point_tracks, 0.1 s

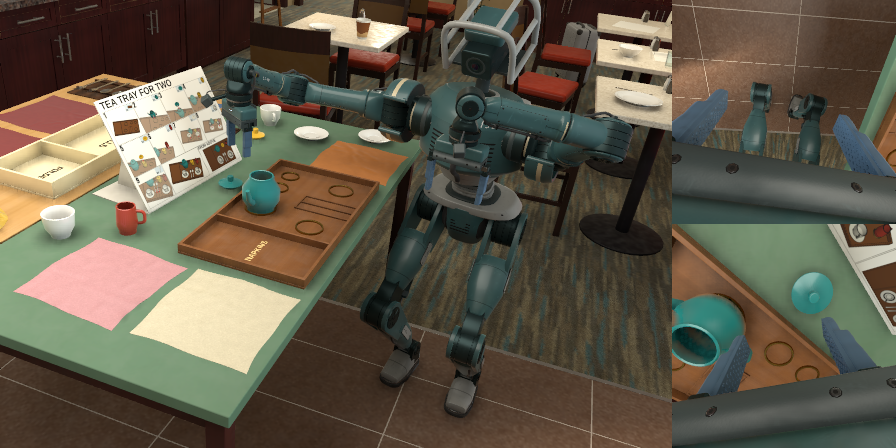R -260 -207 1685, -8 87 49, -58 -44 69, 75. L 268 -75 1435, -8 87 49, -87 -31 40, 110. Base. Camera 810, 8 -87 -49
0: (238.0, 102.6, 1.626)
1: (246.5, 152.1, 1.652)
2: (229.6, 139.5, 1.718)
10: (461.9, 141.5, 1.376)
11: (426.0, 182.3, 1.461)
12: (479.5, 198.7, 1.410)
base: (0.000, 0.000, 0.000)

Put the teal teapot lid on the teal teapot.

0: (231.4, 102.4, 1.655)
1: (237.7, 150.8, 1.682)
2: (225.6, 139.0, 1.746)
10: (461.9, 141.5, 1.376)
11: (426.0, 182.4, 1.461)
12: (479.5, 198.7, 1.410)
